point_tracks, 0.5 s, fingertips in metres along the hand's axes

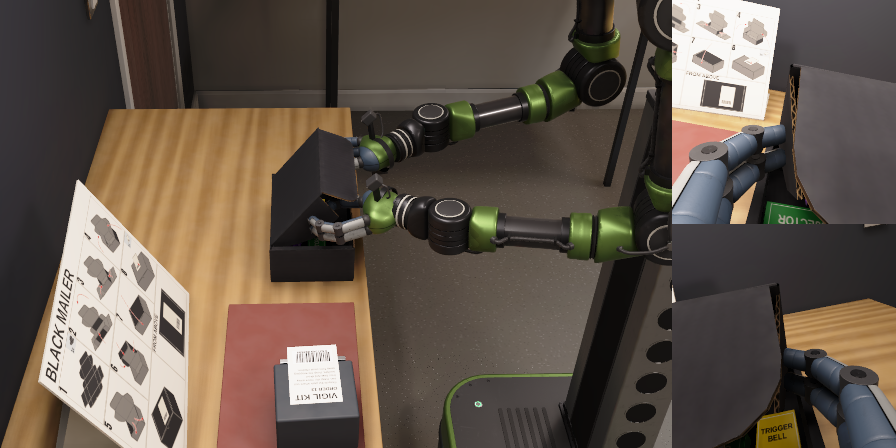R -37 -123 1688, -98 12 14, 5 -56 83, 0, tips 0 -9 144, 12 6 144, -12 5 144. L -35 -3 1533, -98 18 5, -9 -68 73, 0, tips 0 10 143, 12 -5 143, -12 -3 144. Base. Camera 1974, 1 -78 -62
0: (377.3, 151.3, 1.671)
1: (315.2, 161.8, 1.679)
2: (315.9, 156.6, 1.696)
3 thumb: (0.000, -0.009, 0.144)
4 index: (0.012, 0.006, 0.144)
5 middle: (-0.012, 0.005, 0.144)
10: (382.6, 208.8, 1.527)
11: (314.6, 217.7, 1.540)
12: (315.5, 225.4, 1.526)
13 thumb: (0.000, 0.010, 0.143)
14 index: (0.012, -0.005, 0.143)
15 middle: (-0.012, -0.003, 0.144)
base: (0.000, 0.000, 0.000)

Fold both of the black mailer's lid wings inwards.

0: (379.1, 163.1, 1.692)
1: (316.9, 167.6, 1.692)
2: (317.5, 162.3, 1.708)
3 thumb: (0.000, 0.012, 0.132)
4 index: (0.012, -0.009, 0.137)
5 middle: (-0.012, -0.009, 0.137)
10: (384.5, 223.8, 1.545)
11: (316.3, 226.3, 1.550)
12: (317.0, 234.0, 1.535)
13 thumb: (0.000, -0.009, 0.133)
14 index: (0.012, 0.009, 0.137)
15 middle: (-0.012, 0.011, 0.137)
